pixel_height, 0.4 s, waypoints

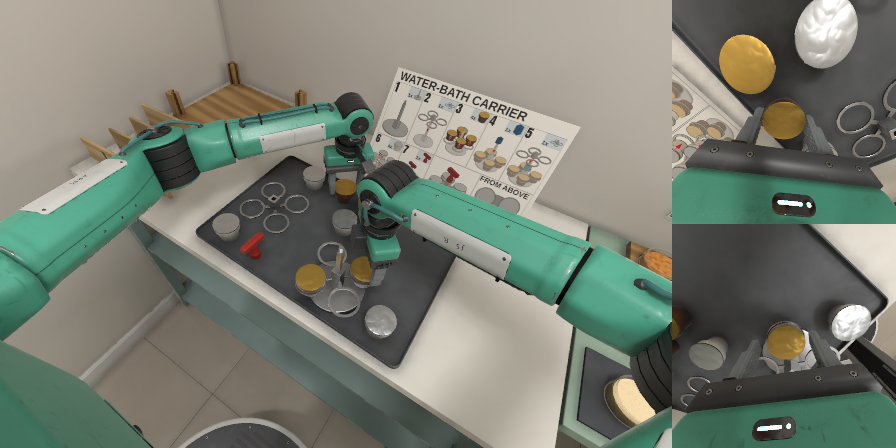R 100 548 348, 1 100 0, 18 0 -98, 71. L 57 582 596, 0 100 0, -98 0 -19, 58. Base. Camera 628, 4 77 63, 100 -6 0

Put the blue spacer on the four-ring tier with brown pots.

R425234106501554501471 L345186047500500500495 B500500500
